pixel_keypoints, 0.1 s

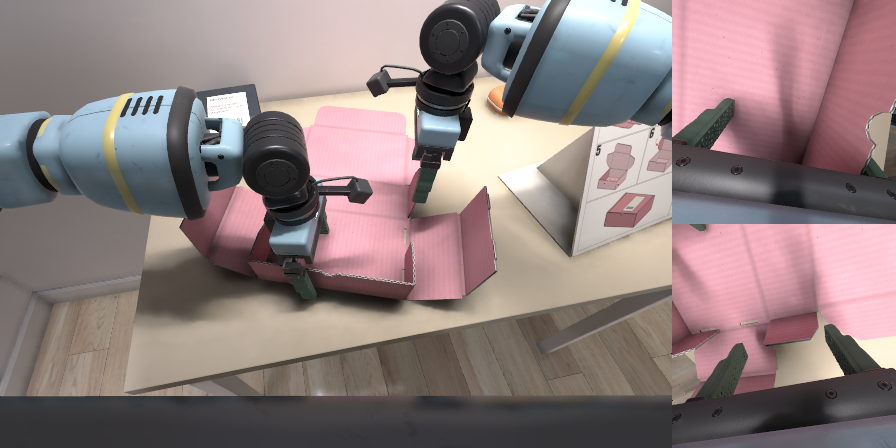R 134 -81 525, -2 63 77, 14 -76 63, 90. L -32 53 516, 16 62 77, -15 79 -60, 109. Base. Head 0 56. Camera 1275, 0 -56 -83

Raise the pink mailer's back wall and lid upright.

R595347559579475553577408546 L462481545471612521486510535 B500500500 E501500
